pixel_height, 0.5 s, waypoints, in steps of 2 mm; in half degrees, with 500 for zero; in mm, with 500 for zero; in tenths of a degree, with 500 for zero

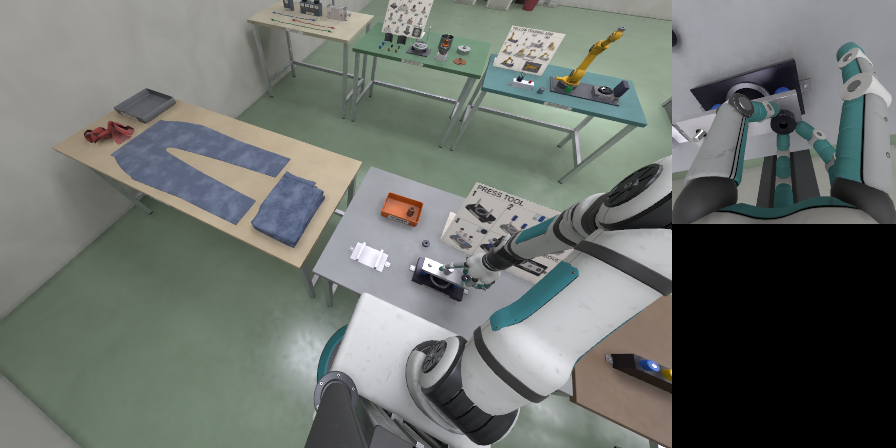R 493 824 258, 0 100 -1, -8 -1 -100, 31, tips 0 -23 146, 89 -29 145, 13 19 145, -15 19 147, -89 -29 145. Base. Camera 1791, 0 86 51, 100 0 0

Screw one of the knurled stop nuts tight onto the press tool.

R467277484501382500505t500497501i516495490m501501500r499503500l485495491 B500500500
